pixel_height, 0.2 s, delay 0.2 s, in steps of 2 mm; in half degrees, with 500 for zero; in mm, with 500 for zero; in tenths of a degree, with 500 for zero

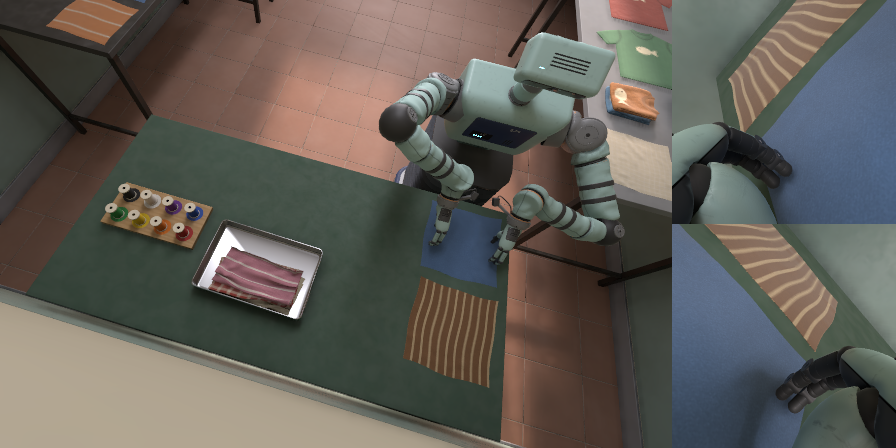R 403 956 418, -1 100 -4, -28 -4 -96, 57, tips 12 5 104, 18 74 106, 3 74 105. L 589 956 364, -1 100 -4, 28 4 96, 57, tips 13 -4 105, 18 -74 106, 3 -74 105. Base. Camera 1754, 7 91 42, 100 -8 0

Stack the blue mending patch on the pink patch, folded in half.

R433234395500500500501t501499500i500500500m500500500 L491250397500500500499t500500500i500500500m500500500
